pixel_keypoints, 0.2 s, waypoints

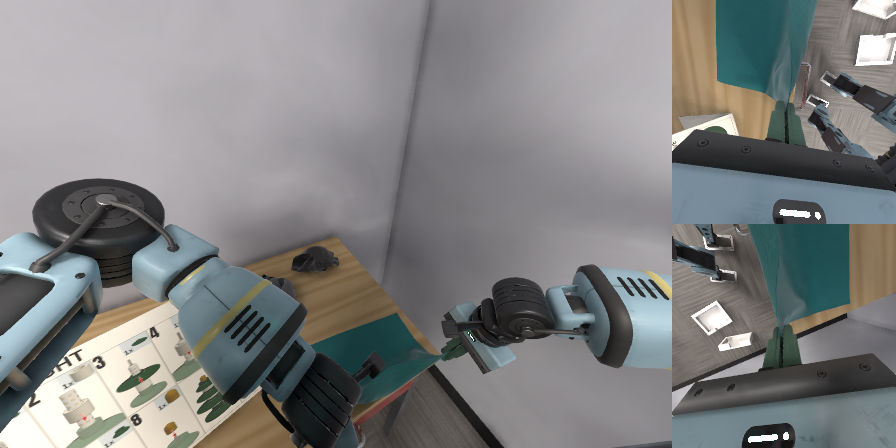R 251 283 495, -21 72 66, -34 -69 64, 2. L -3 340 413, 6 67 74, 35 68 -64, 2. Base. Head -6 34. Camera 1452, 0 -82 -57

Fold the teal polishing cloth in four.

R627633575603674565598665556 L482733585490753573487739563 B500500500 E503500
